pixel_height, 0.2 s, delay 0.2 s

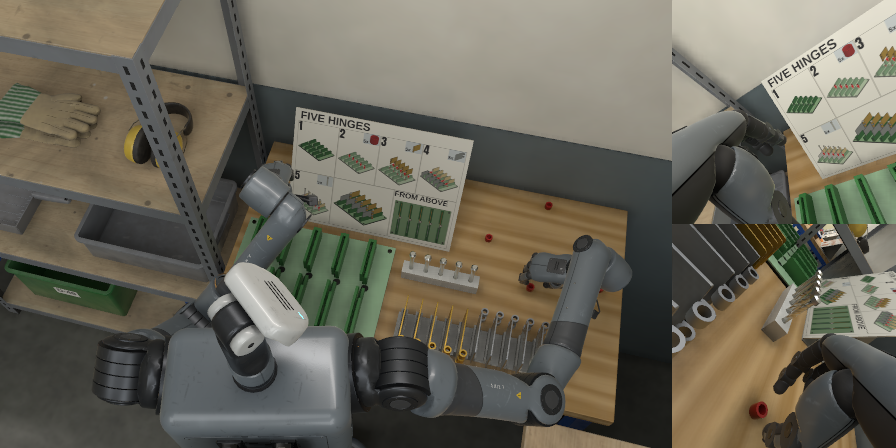R 426 1485 703, 4 97 24, -94 -5 34, 17, tips 17 23 124, 26 70 125, 6 44 75, -13 40 66. L -149 1252 794, 0 100 0, 0 0 -100, 96, tips 17 13 122, 29 -106 123, 6 -107 125, -18 -107 121. Base. Camera 1537, -3 86 50, 100 3 0

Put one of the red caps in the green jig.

R534281042500500500499t501500500i500501500m500500500r500500500 L283198284 B500500500
